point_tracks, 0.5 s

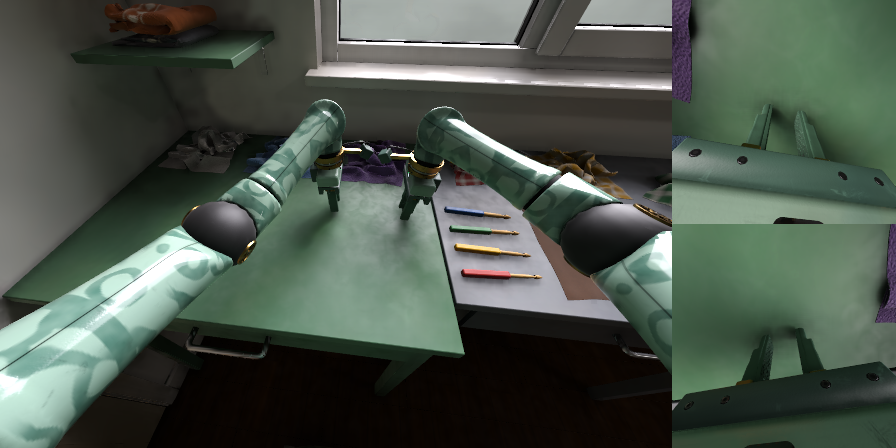R 174 -36 599, -9 66 75, 10 -74 67, 31. L -3 -58 619, 10 67 73, -9 74 -67, 30. Base. Head 5 48. Camera 1198, 0 -67 -74
0: (420.8, 169.7, 0.509)
1: (404.6, 216.0, 0.582)
2: (402.7, 202.0, 0.616)
10: (328.4, 161.5, 0.531)
11: (333.0, 207.6, 0.602)
12: (334.8, 194.8, 0.636)
base: (0.000, 0.000, 0.000)
head: (0.086, 0.836)

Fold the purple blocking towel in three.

0: (420.6, 169.7, 0.510)
1: (404.6, 216.0, 0.583)
2: (402.6, 202.0, 0.616)
10: (328.4, 161.5, 0.532)
11: (333.0, 207.6, 0.603)
12: (334.8, 194.8, 0.636)
base: (0.013, 0.000, 0.000)
